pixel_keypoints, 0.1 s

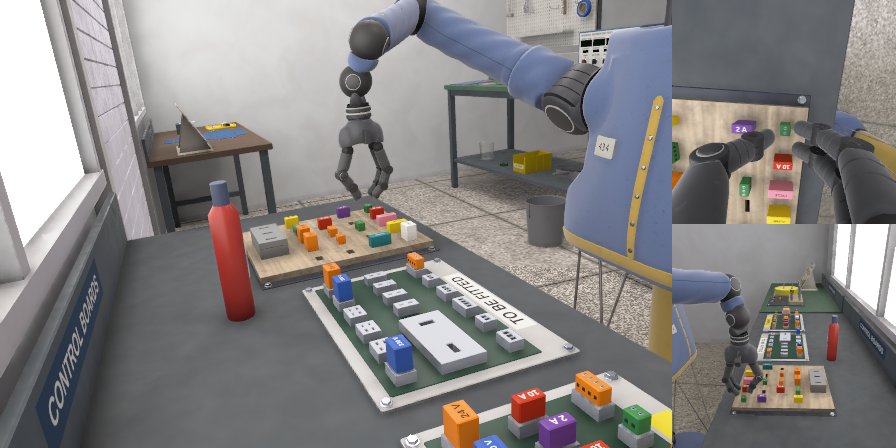R 73 -84 1294, 10 95 30, 95 -19 27, 22, tips 0 -23 176, 15 22 178, -15 21 178. Base. Camera 1330, -11 -95 -30

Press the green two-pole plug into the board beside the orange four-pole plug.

R524384503519457502538452503t500500500i500500500m500500500 B500500500
